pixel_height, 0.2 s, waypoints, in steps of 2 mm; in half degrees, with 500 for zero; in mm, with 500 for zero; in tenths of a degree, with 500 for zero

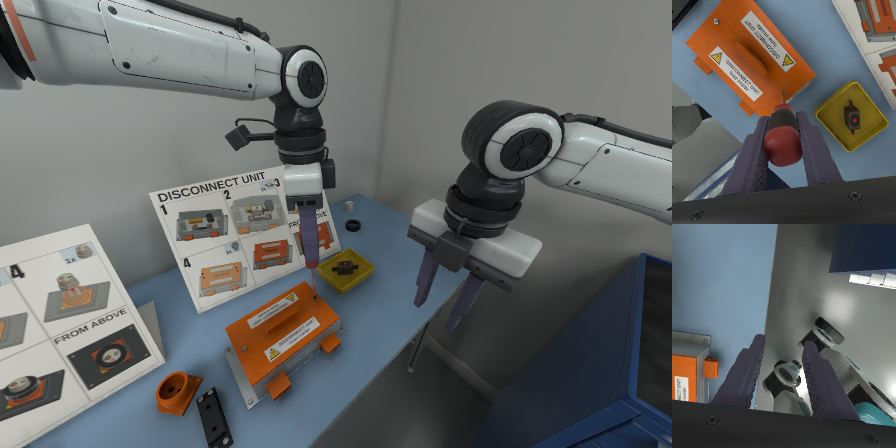R 159 312 217, 0 100 0, 64 0 -76, 42. L -44 268 313, 2 100 0, -11 0 99, 29. Base. Camera 1340, 0 57 82, 100 0 0

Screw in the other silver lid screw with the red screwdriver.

R435308514 L311247535500467500471 B500500500
